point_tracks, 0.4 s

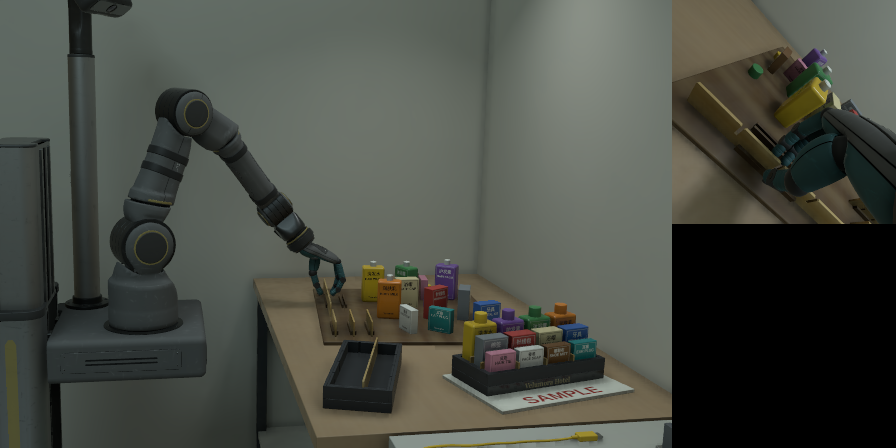R -21 146 1809, 3 99 17, 100 -4 7, 15, tips 12 26 105, 18 53 105, 3 53 106. Base. Camera 470, 2 -99 -16
0: (323.7, 235.8, 1.789)
1: (317.7, 289.3, 1.808)
2: (333.3, 288.5, 1.810)
3: (0.012, 0.026, 0.105)
4: (0.018, 0.053, 0.105)
5: (0.003, 0.053, 0.106)
base: (0.000, 0.000, 0.000)

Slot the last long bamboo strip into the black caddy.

0: (323.8, 235.9, 1.789)
1: (320.5, 289.2, 1.808)
2: (330.8, 288.7, 1.810)
3: (0.012, 0.032, 0.105)
4: (0.018, 0.049, 0.105)
5: (0.003, 0.046, 0.106)
